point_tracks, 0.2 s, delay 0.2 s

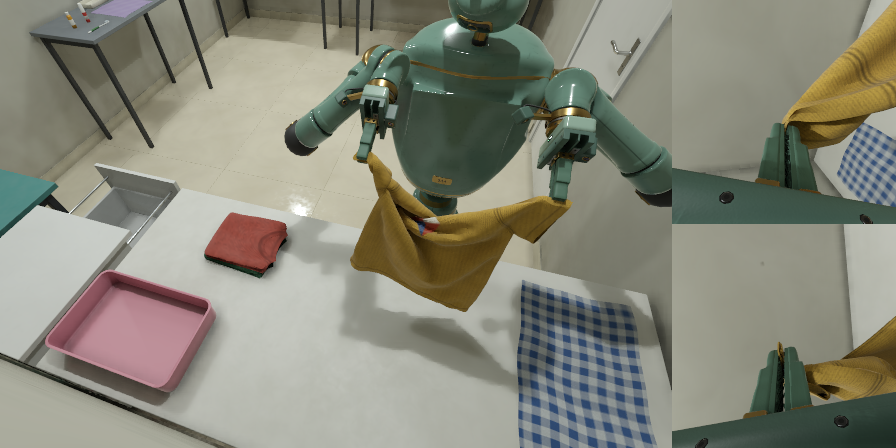R 53 -134 671, -27 93 -26, 14 30 94, 4. L 381 -50 592, -27 93 -24, 15 29 95, 2. Base. Camera 964, -3 -62 -78
0: (377.0, 102.6, 0.702)
1: (361.8, 151.2, 0.660)
2: (362.6, 157.2, 0.683)
10: (564.9, 133.1, 0.621)
11: (554.1, 196.3, 0.603)
12: (560.0, 191.5, 0.582)
base: (0.000, 0.000, 0.000)

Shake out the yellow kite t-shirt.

0: (377.0, 102.6, 0.703)
1: (361.8, 151.6, 0.662)
2: (362.6, 156.8, 0.681)
10: (564.8, 133.2, 0.621)
11: (554.4, 196.1, 0.602)
12: (559.7, 191.8, 0.583)
